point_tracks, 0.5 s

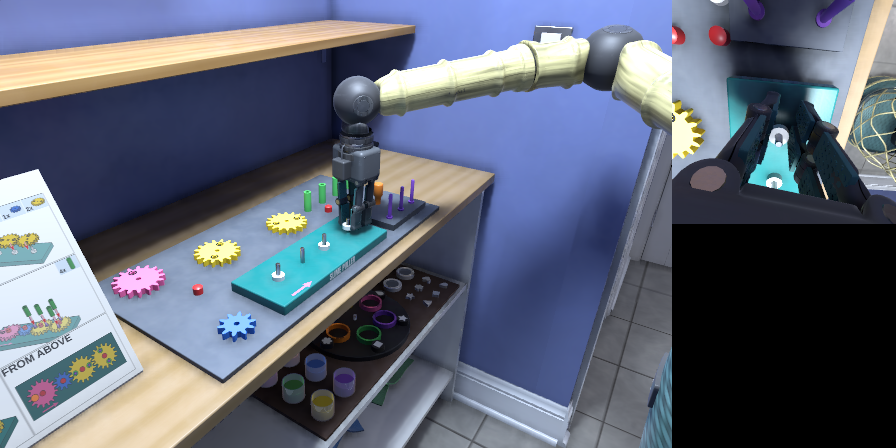R 38 -15 988, 0 89 45, 69 33 -65, 21. Base. Camera 491, 0 -89 -45
0: (355.2, 158.6, 0.934)
1: (347.0, 212.2, 1.002)
2: (361.3, 218.6, 0.975)
base: (0.000, 0.000, 0.000)

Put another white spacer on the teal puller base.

0: (355.0, 162.9, 0.938)
1: (350.4, 217.6, 0.999)
2: (357.4, 220.8, 0.986)
